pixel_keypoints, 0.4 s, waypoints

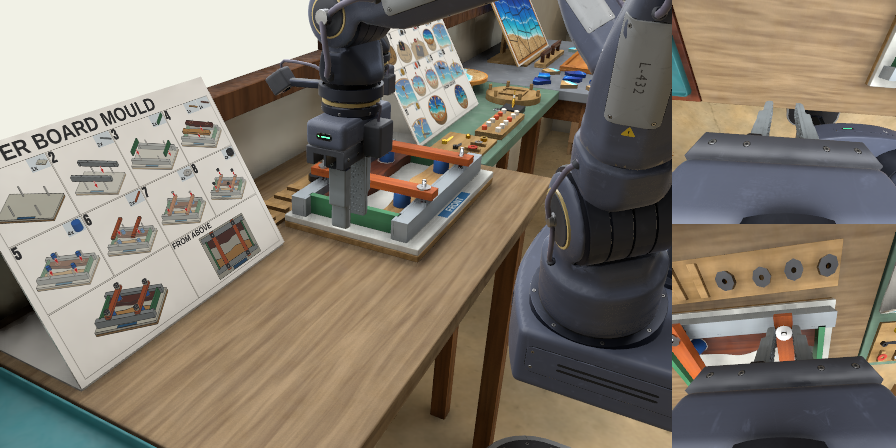R 70 -192 1290, 0 89 45, 51 -39 77, 23. L 16 -16 749, 0 89 45, 50 -39 77, 31. Base. Camera 515, 0 -89 -45

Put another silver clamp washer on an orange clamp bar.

R535274502531364509535360496 L514330500523466500502490500 B500500500
